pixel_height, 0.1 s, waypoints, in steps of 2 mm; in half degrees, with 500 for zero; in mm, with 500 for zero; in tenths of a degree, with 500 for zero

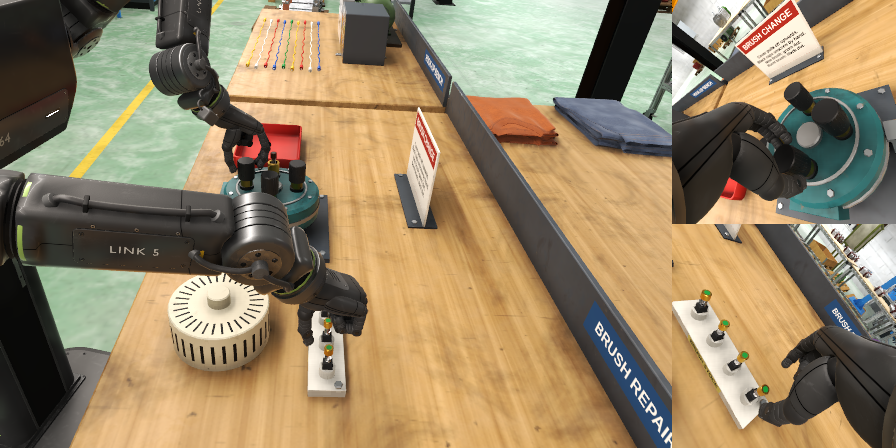R 26 461 440, 0 100 0, 91 0 42, 30, tips 13 10 105, 12 69 105, 5 37 62, -9 33 56, -18 33 50. L -131 420 794, 0 100 0, -82 0 -58, 37, tips 12 -14 104, 20 -63 105, 6 -64 105, -9 -34 50, -19 -34 45. Base. Camera 1435, 4 56 83, 100 -7 0

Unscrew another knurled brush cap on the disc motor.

R330330487500501500501t499499500i500501500m500500500r500500500l500500500 L245163507500573500499t500501500i500500501m500501500r500500501l500500503 B500500500
